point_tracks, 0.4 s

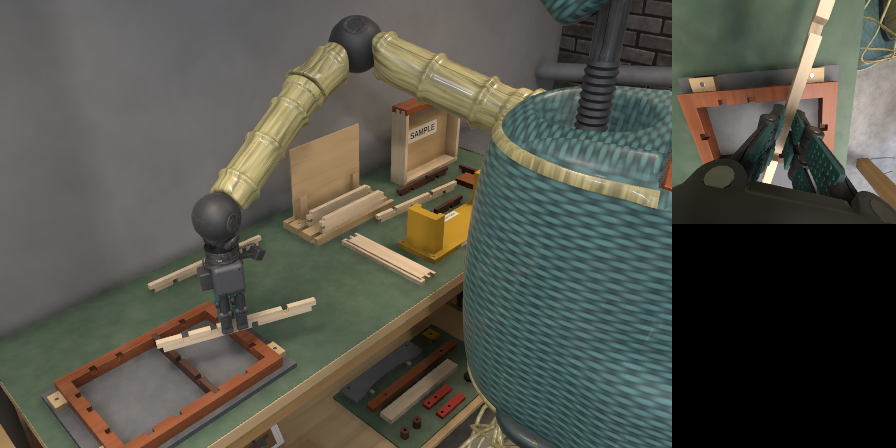R -201 187 1220, 4 86 50, 38 45 -81, 11. Base. Camera 876, -2 -86 -51
0: (223.9, 268.1, 1.160)
1: (229.9, 314.4, 1.233)
2: (234.0, 323.6, 1.208)
base: (0.000, 0.000, 0.000)

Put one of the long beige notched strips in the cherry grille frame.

0: (181.2, 289.3, 1.087)
1: (188.9, 339.5, 1.155)
2: (193.8, 345.1, 1.141)
